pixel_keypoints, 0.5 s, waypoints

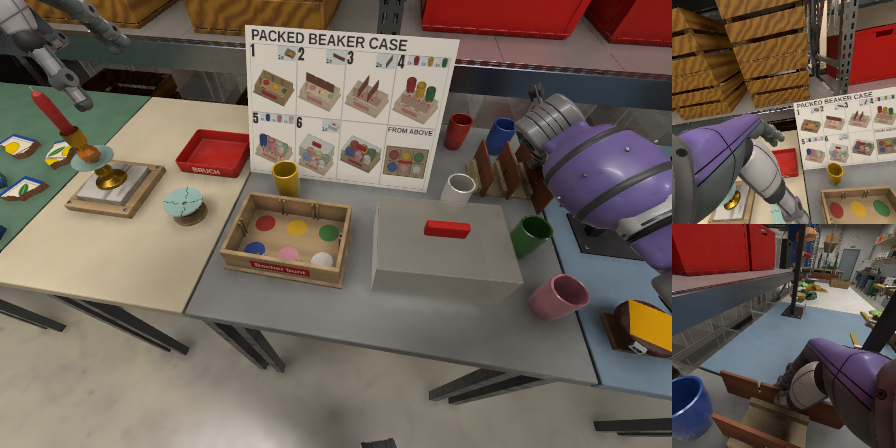R 446 -127 632, 7 14 99, 99 11 -8, 0, tips 15 38 125, 23 52 126, 6 53 125, -10 40 64. L -265 -176 322, 38 46 80, 11 84 -54, 96, tips 15 12 123, 23 -106 124, 6 -106 125, -10 -40 66. Base. Head -10 54. Camera 498, 0 -59 -81

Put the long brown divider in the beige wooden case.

R749367474700404479709405479t502517494i499496497m500496498r500500496 L122101500t500500500i499500500m500500500r500500500 B500500500
